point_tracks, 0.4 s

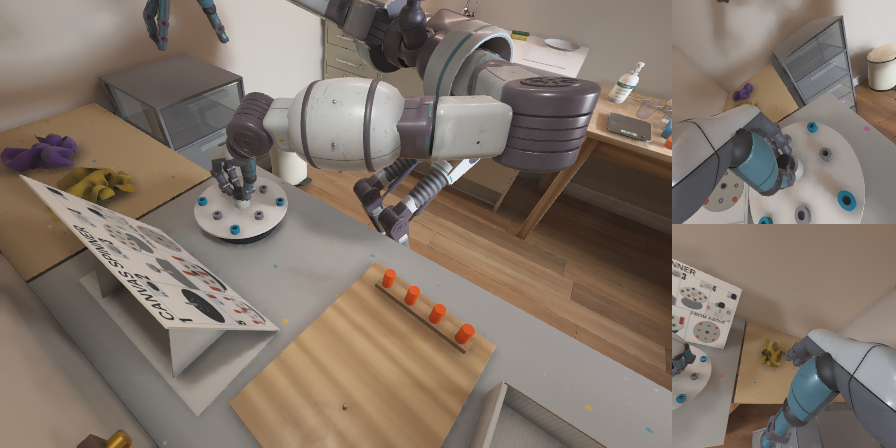R -343 -444 737, -6 69 72, -87 32 -37, 119, tips 21 -14 152, 30 130 154, 6 130 155. L -237 -83 755, -6 70 72, 82 44 -36, 23, tips 22 -37 153, 33 -80 154, 8 -80 154. Camera 1405, 6 -69 -72
0: (175.7, -26.5, 0.651)
1: (220.9, 34.8, 0.763)
2: (160.1, 40.2, 0.712)
3: (0.021, -0.014, 0.152)
4: (0.030, 0.130, 0.154)
5: (0.006, 0.130, 0.155)
10: (229.2, 146.2, 0.669)
11: (244.6, 192.5, 0.747)
12: (232.2, 185.5, 0.763)
13: (0.022, -0.037, 0.153)
14: (0.033, -0.080, 0.154)
15: (0.008, -0.080, 0.154)

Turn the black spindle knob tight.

0: (175.5, -26.4, 0.651)
1: (220.8, 34.8, 0.763)
2: (160.0, 40.3, 0.712)
10: (228.1, 146.4, 0.668)
11: (238.3, 192.8, 0.745)
12: (237.4, 185.5, 0.764)
13: (0.021, -0.042, 0.152)
14: (0.033, -0.078, 0.153)
15: (0.008, -0.078, 0.153)
